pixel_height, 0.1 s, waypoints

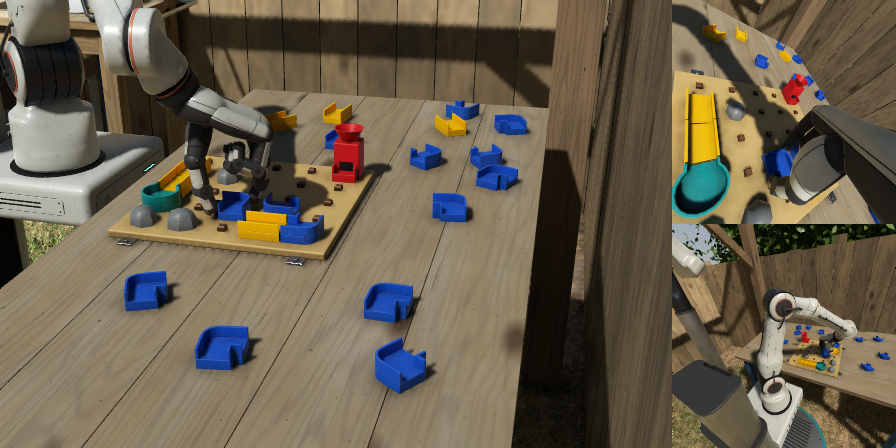R -162 505 1204, 0 100 -1, 86 0 51, 32, tips 21 30 177, 21 102 178, 9 63 89, -15 61 79, -31 59 72. Base. Camera 545, 0 42 91, 100 1 0

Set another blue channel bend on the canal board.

R232190051501501501507t500494500i500506500m500499503r500499502l500499502 B500501500
